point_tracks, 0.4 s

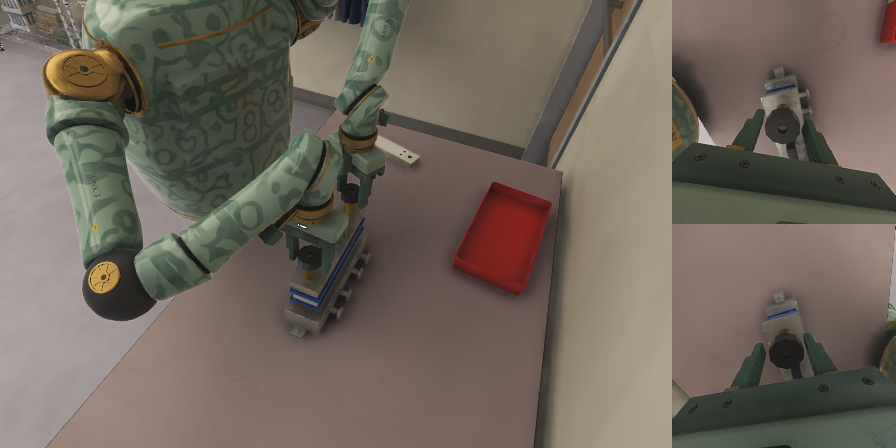R -45 62 739, -5 69 72, -89 -36 29, 54. L 33 -62 864, -5 70 72, 64 57 -51, 53. Base. Camera 752, 5 -70 -72
0: (309.5, 209.1, 0.652)
1: (327.9, 267.1, 0.728)
2: (290.9, 250.6, 0.750)
10: (356.0, 143.0, 0.778)
11: (363.4, 202.2, 0.845)
12: (339.3, 182.9, 0.882)
base: (0.000, 0.000, 0.000)

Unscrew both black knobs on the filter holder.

0: (309.2, 208.9, 0.653)
1: (326.7, 268.1, 0.727)
2: (291.7, 249.1, 0.752)
10: (355.2, 143.2, 0.778)
11: (361.2, 203.1, 0.844)
12: (339.9, 182.4, 0.884)
